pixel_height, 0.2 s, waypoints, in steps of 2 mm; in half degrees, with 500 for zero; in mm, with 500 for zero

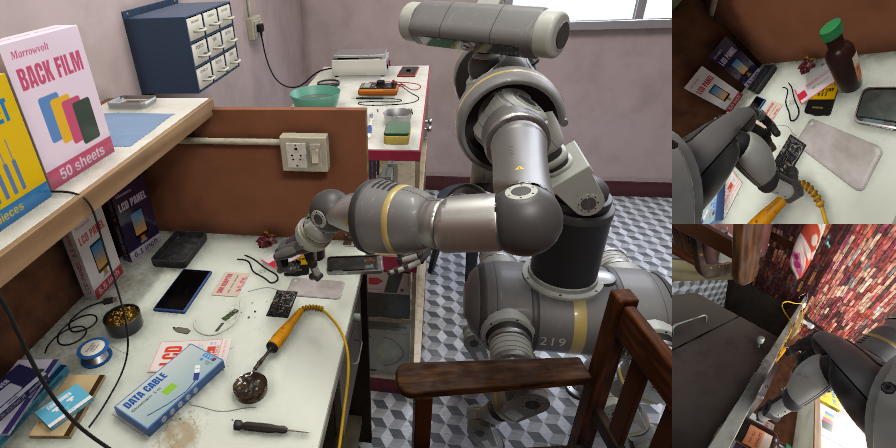R 84 621 896, -95 30 2, -2 0 -100, 53, tips 13 -5 104, 13 84 105, 5 37 62, -9 34 55, -18 33 51. L -102 576 789, 1 100 0, 84 -1 -55, 30, tips 13 -10 91, 13 -69 91, 5 -36 63, -8 -34 56, -18 -33 50. Camera 1386, -3 50 86, 100 6 0

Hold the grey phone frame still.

R385260381500501499499i500500500m500500501r500500500l500500501 L290281402499482499499t500500500i500500500m499500500r500500500l500500501
